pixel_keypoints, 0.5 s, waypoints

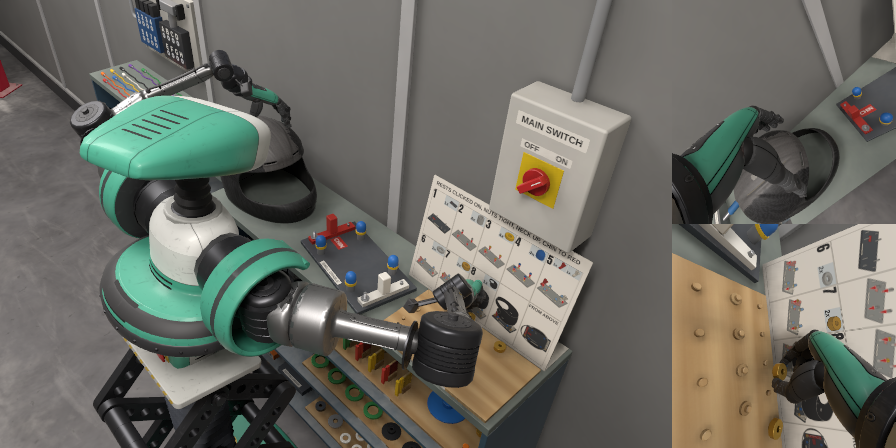R 319 220 1408, 44 72 54, 7 -62 78, 10, tips 16 29 124, 16 65 125, 7 44 68, -9 40 61, -21 40 55. L -182 -256 1585, -1 78 62, -86 31 -41, 96, tips 15 12 123, 21 -106 124, 4 -106 125, -13 -107 122, -28 -104 102. Base. Camera 1095, 0 -78 -62

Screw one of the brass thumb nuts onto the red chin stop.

R590538503607594506607585500t501514496i502486496m500500496r499501496l500501496 L429295500 B500500500
